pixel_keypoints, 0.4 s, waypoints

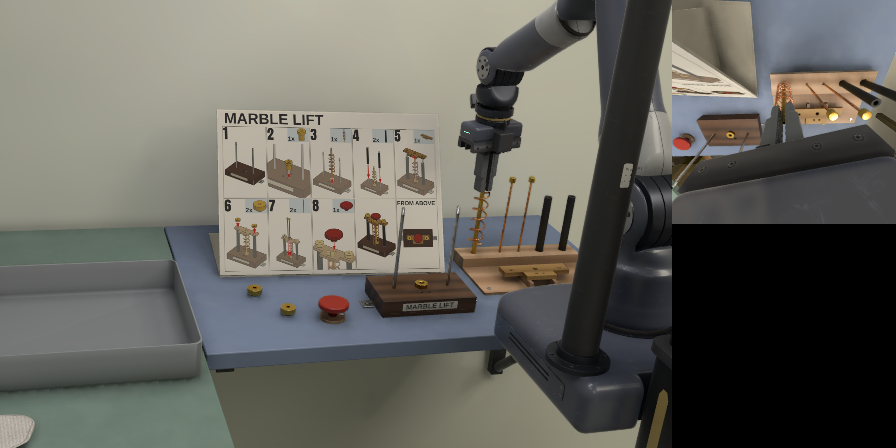R 274 -74 1912, -8 92 38, 85 -14 51, 7. Base. Camera 805, 9 -92 -38

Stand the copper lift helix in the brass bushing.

R655333496642426497650425495 B500500500
